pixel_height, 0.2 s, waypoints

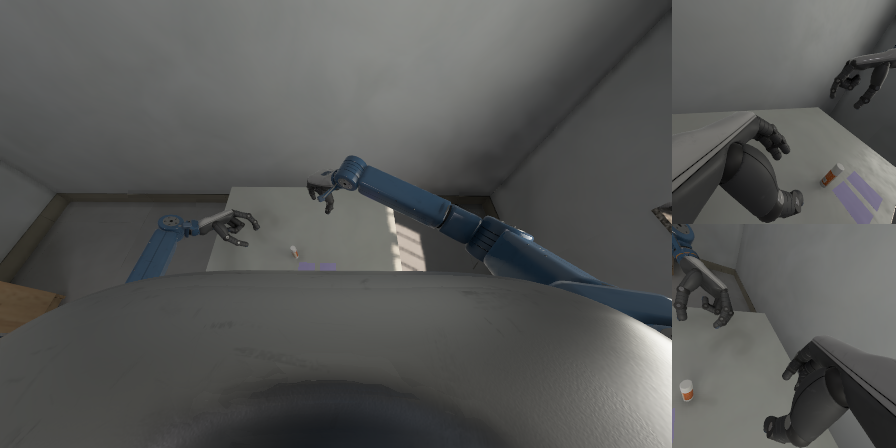R -63 753 544, -5 100 -6, -65 1 76, 47, tips 22 19 177, 21 113 178, 9 62 105, -14 57 94, -30 55 85. L -371 858 450, 75 60 -28, -31 -5 -95, 67, tips 22 -22 176, 33 -111 178, 9 -111 177, -14 -57 93, -30 -56 84. Camera 993, 0 86 51, 100 0 0

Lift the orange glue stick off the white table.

R309212237497476504500t500500500i500500500m500500501r500500499l501500500 L262237106494508472506t500504500i500497501m500497500r500500501l500501501
